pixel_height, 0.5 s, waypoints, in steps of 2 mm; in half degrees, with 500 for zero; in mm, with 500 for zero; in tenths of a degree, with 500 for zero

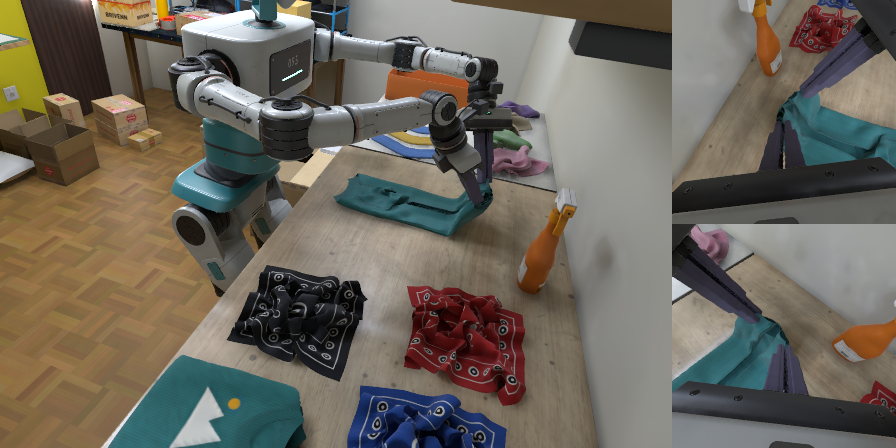R 360 494 834, 56 82 15, 27 0 -96, 3. L 403 489 916, 11 82 -57, -98 1 -18, 4. Base. Camera 1466, 5 58 81, 100 -9 0

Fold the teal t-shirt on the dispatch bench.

R456176504500499501498 L466159506502503501497 B500500500
